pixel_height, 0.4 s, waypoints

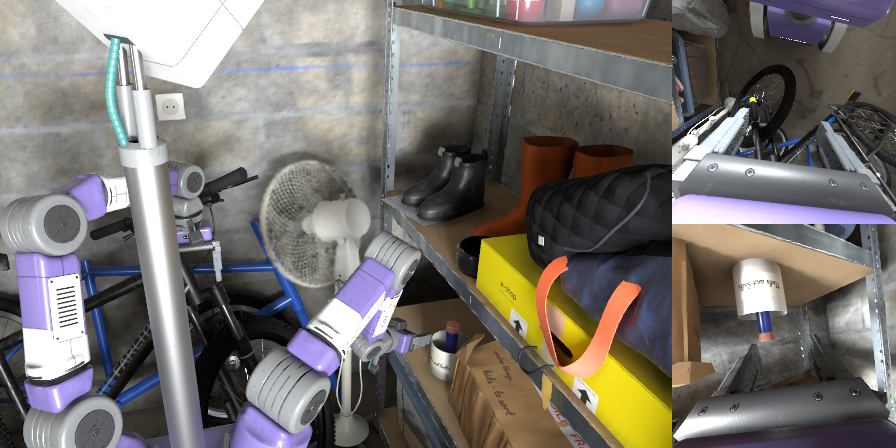R 208 905 1253, 64 37 67, -74 3 68, 68. L -308 615 1056, 0 100 0, -97 0 -25, 94. Camera 1074, 0 42 91, 100 0 0

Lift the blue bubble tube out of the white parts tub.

R447330146517534485500 L192276459
